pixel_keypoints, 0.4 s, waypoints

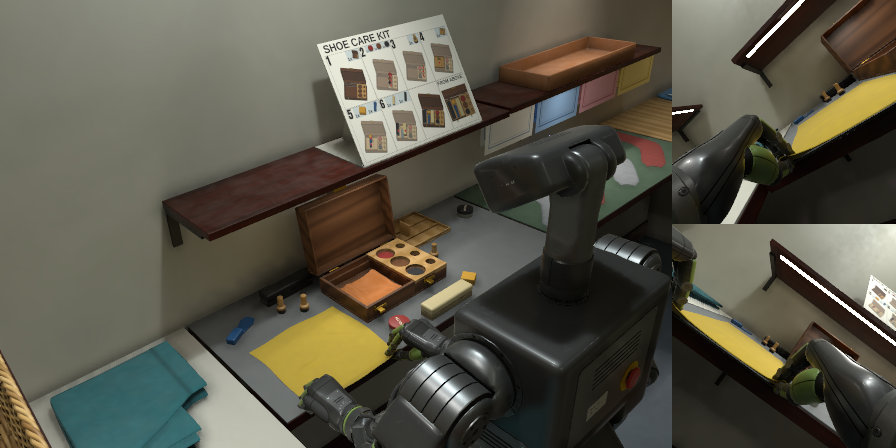R 125 280 1340, -51 43 75, -58 -81 6, 0, tips 15 39 125, 24 49 125, 6 49 126, -10 40 63, -21 40 57. L -43 358 1225, -41 41 81, 54 83 -14, 0, tips 16 -38 124, 24 -49 125, 6 -47 124, -10 -40 62, -21 -40 56. Base. Camera 913, -6 -87 -48

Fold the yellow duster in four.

R588659499558692498553681499t501513496i498495498m499494497r500500496l500500497 L502741499481767499475754499t501482493i497509496m499506496r500499495l500500497 B500500500
